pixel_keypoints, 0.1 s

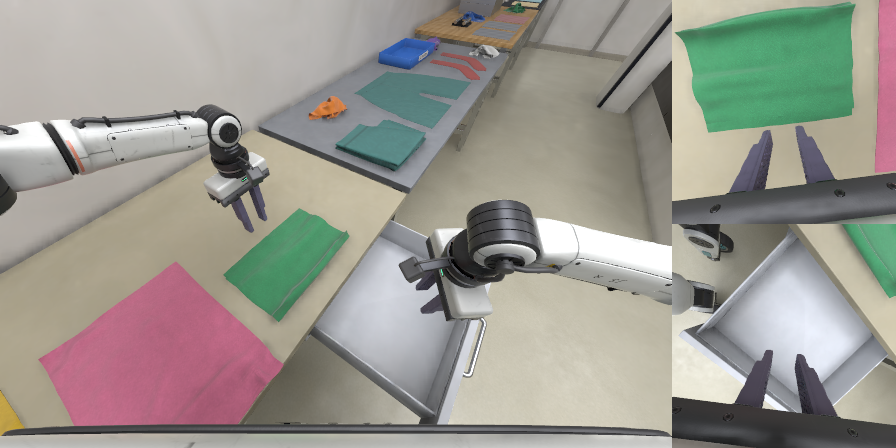R 178 146 489, 0 52 85, -4 -85 52, 34. L -208 -7 636, 0 64 77, -57 63 -52, 36. Base. Head 0 50. Camera 1372, 0 -64 -77

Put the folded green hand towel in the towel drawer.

R585562528568617518567578519 L405442500411505500427485500 B500500500
